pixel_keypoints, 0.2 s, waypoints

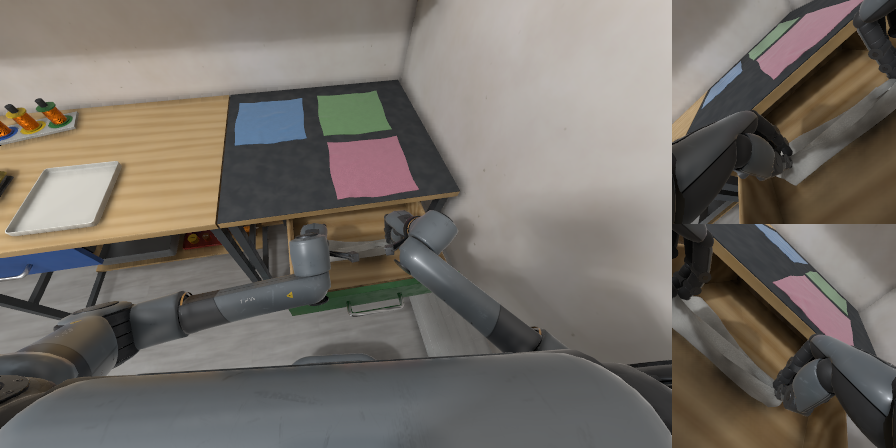R 158 44 729, 2 56 83, -25 -80 54, 0, tips 17 39 121, 23 47 124, 6 46 123, -14 43 56. L -42 74 709, 0 55 84, 9 83 -55, 0, tips 17 -47 123, 25 -60 124, 6 -56 124, -14 -43 56. Base. Head -3 57. Camera 1390, 0 -54 -84

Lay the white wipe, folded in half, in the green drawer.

R561496521556540507553531509t503522490i499486493m500490494r500499501 L482515523485559505485545515t504473486i499513495m500513493r500500500
